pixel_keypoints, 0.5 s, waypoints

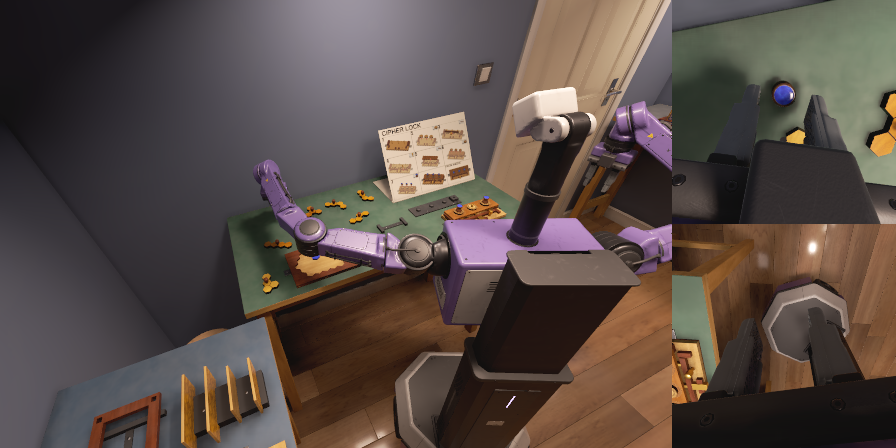R 828 -126 962, 7 77 63, 59 48 -65, 40. L -230 -77 1243, 6 49 87, 100 -6 -4, 40. Base. Camera 748, -7 -78 -63

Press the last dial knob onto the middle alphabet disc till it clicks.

R777387500 L438452522452476521438477521 B500500500
